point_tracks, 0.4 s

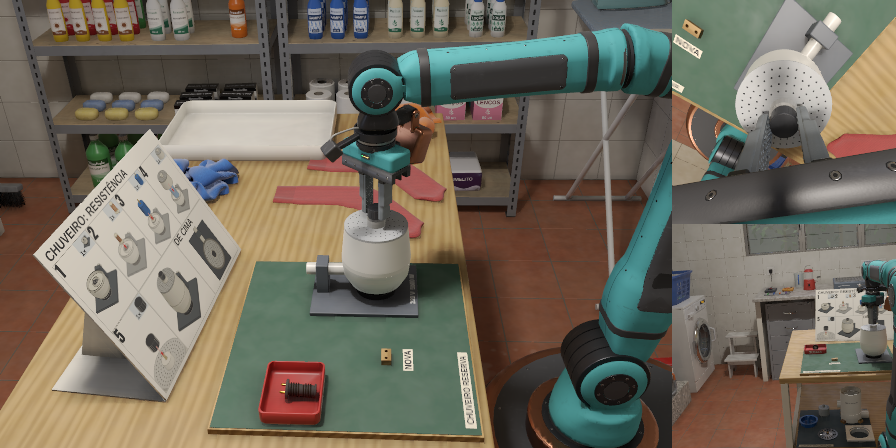R 68 -27 1206, 3 85 53, -71 -35 61, 27. Camera 805, -3 -85 -53
0: (374.6, 143.2, 1.143)
1: (385.1, 212.1, 1.192)
2: (364.7, 202.7, 1.220)

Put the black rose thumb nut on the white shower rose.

0: (374.9, 143.3, 1.143)
1: (389.0, 213.6, 1.187)
2: (361.8, 201.4, 1.225)
